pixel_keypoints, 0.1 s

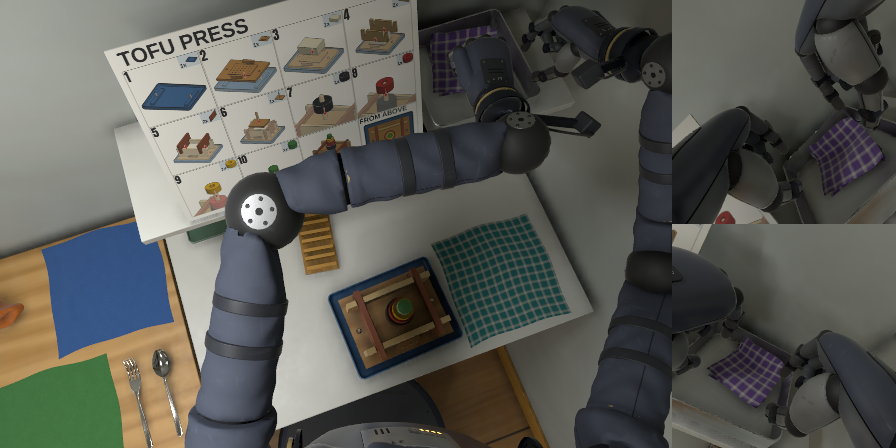R 303 -253 791, -25 15 96, -30 -95 7, 20, tips 15 23 124, 15 71 126, 6 43 74, -10 40 66, -22 39 59. L 208 -232 784, -10 -17 98, 3 98 17, 19, tips 15 -23 125, 15 -71 126, 6 -44 74, -10 -40 66, -22 -39 60. Base. Camera 1180, 1 -30 -96

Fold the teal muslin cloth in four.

R757212494705293494695252495t500499500i500501500m500500500l500500500 L669277493636313495636268494t500501500i500499500m500500500r500500500l500500500 B500500500
